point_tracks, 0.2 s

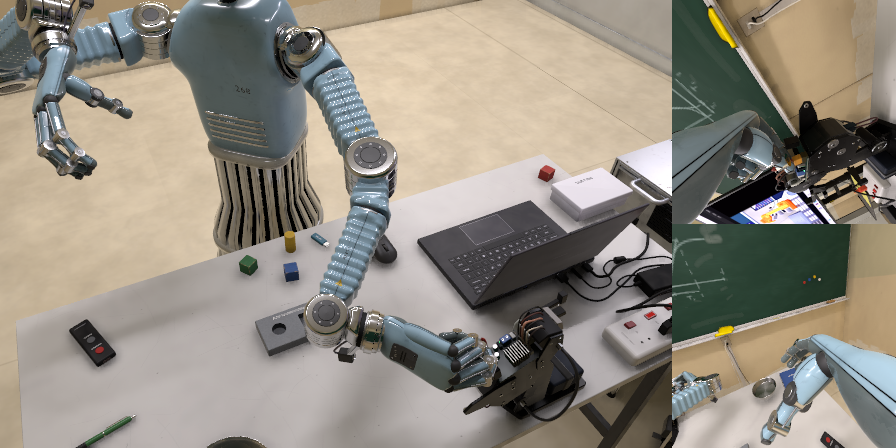R -359 -136 869, 73 55 40, -17 72 -68, 108, tips 16 23 126, 25 155 127, 7 155 127, -11 156 122, -28 156 103. L 224 195 858, 79 -27 55, -60 -52 61, 0, tips 18 -78 127, 18 -93 126, 7 -73 69, -9 -65 57, -21 -58 55. Camera 940, 0 -74 -68
0: (30.6, 85.1, 0.821)
1: (121.7, 111.4, 0.912)
2: (84.5, 161.9, 0.826)
3: (0.016, 0.023, 0.126)
4: (0.025, 0.155, 0.127)
5: (0.007, 0.155, 0.127)
6: (-0.011, 0.156, 0.122)
7: (-0.028, 0.156, 0.103)
10: (426.0, 383.2, 0.792)
11: (476.1, 345.8, 0.864)
12: (485.9, 354.4, 0.852)
13: (0.018, -0.078, 0.127)
14: (0.018, -0.093, 0.126)
15: (0.007, -0.073, 0.069)
16: (-0.009, -0.065, 0.057)
17: (-0.021, -0.058, 0.055)

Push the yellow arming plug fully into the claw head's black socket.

0: (31.4, 86.0, 0.819)
1: (122.5, 112.2, 0.911)
2: (85.4, 163.0, 0.824)
10: (427.0, 386.2, 0.798)
11: (476.4, 348.8, 0.871)
12: (486.2, 357.5, 0.859)
13: (0.018, -0.084, 0.125)
14: (0.019, -0.087, 0.125)
15: (0.007, -0.072, 0.069)
16: (-0.010, -0.065, 0.057)
17: (-0.020, -0.058, 0.056)
